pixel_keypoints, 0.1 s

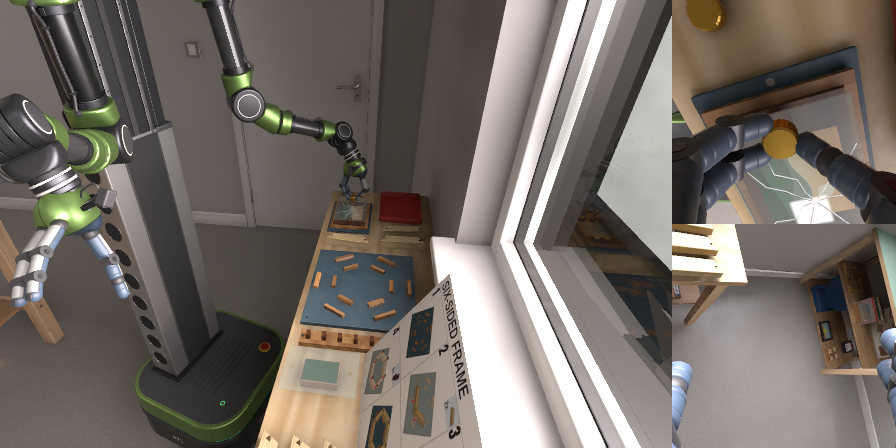R -358 93 527, 28 94 -21, -24 -14 -96, 126, tips 0 -75 146, 12 74 147, -12 74 147. L 66 -104 1413, -3 85 53, 86 29 -41, 14, tips 0 16 143, 12 -16 146, -12 -15 145. Base. Camera 722, 0 -85 -53

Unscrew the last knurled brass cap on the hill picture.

R234478501286595500192599501i500500500m500500500 L518412501519457505515456496t500481491i500516494m500514494 B500500500
